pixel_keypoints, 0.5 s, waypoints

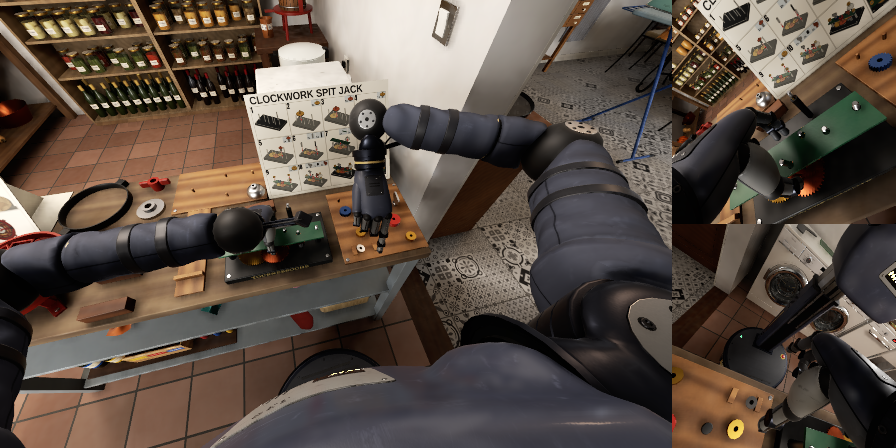R 87 6 531, 0 58 82, 12 81 -57, 70, tips 15 -11 123, 16 105 124, 6 43 79, -10 40 66, -21 39 60. L -161 33 584, -1 56 83, 22 81 -55, 62, tips 15 -8 124, 24 -85 125, 7 -86 125, -10 -40 66, -22 -39 59. Base. Camera 1403, 0 -58 -82

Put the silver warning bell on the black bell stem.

R545453536530489515538525539t500515499i499488501m500500496r500500499l501500499 L419461454433528467431490461t500500500i500500500m500499500r500500500l500500499 B500500500
